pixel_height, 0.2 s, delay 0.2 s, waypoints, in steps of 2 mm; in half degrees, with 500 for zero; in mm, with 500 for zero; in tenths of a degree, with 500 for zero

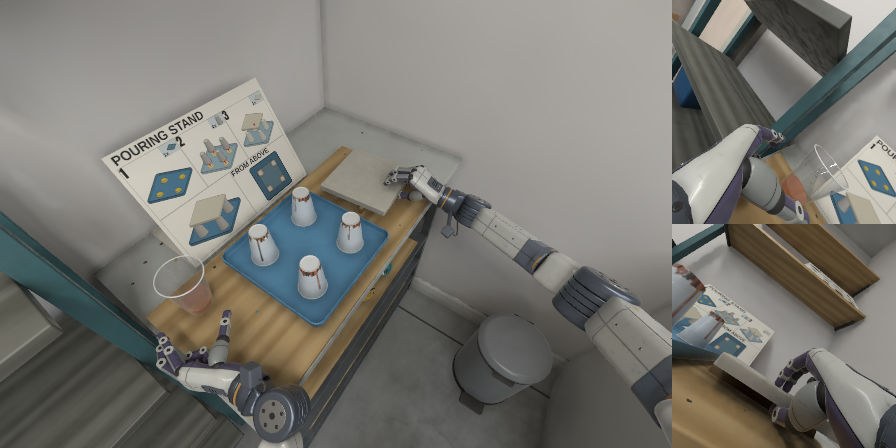R 147 609 650, -75 49 46, -41 -87 25, 22, tips 15 25 124, 24 62 125, 7 62 125, -10 40 66, -22 39 59. L -264 566 227, -41 12 90, 91 0 42, 96, tips 15 10 124, 24 -104 125, 6 -104 125, -10 -40 66, -21 -39 59. Base. Camera 1515, -1 77 64, 100 1 0

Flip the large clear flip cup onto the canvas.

R391183457502500504479t502522494i498487496m499485493r500500495l501501496 L195328474500500500499t500500501i500500500m500500500r500500500l500500500 B500500500
